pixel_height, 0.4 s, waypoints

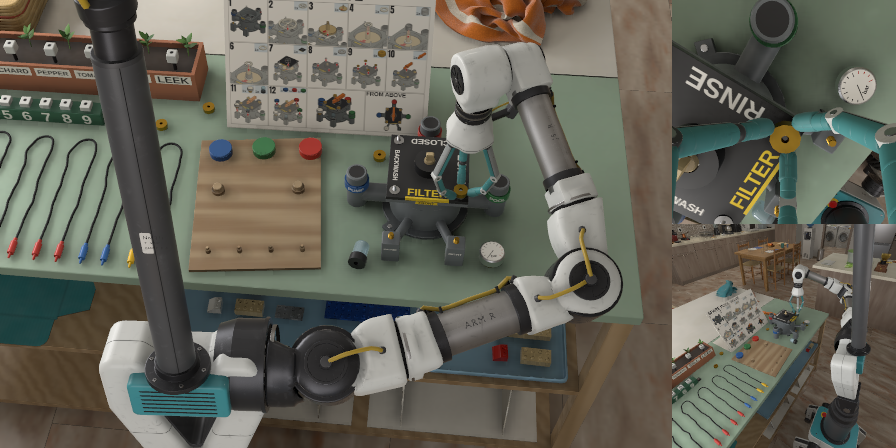R 197 1275 966, 0 100 0, -7 0 -100, 22, tips 0 -16 198, 17 5 199, -15 13 200. Base. Camera 1411, -2 82 57, 100 2 0

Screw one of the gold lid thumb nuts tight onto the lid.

R461180158500500500514t500493501i506508500m494501500 B500500500
